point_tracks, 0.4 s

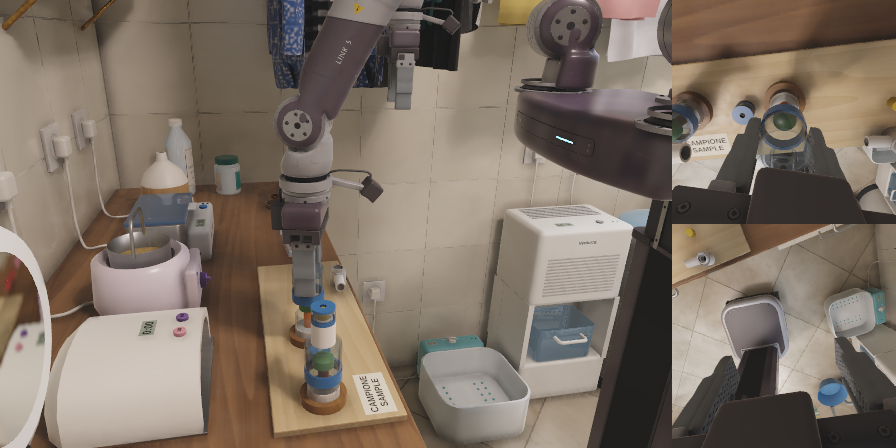R 119 -236 943, -1 93 36, -3 -36 93, 94. L -40 78 708, 0 93 37, 11 -36 93, 44. Camera 1236, 1 -93 -36
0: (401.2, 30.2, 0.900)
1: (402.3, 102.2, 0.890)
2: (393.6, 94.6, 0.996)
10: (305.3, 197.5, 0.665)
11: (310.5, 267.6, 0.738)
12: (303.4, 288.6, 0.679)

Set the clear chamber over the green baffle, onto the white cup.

10: (305.7, 205.1, 0.669)
11: (310.4, 275.2, 0.739)
12: (304.2, 293.9, 0.687)
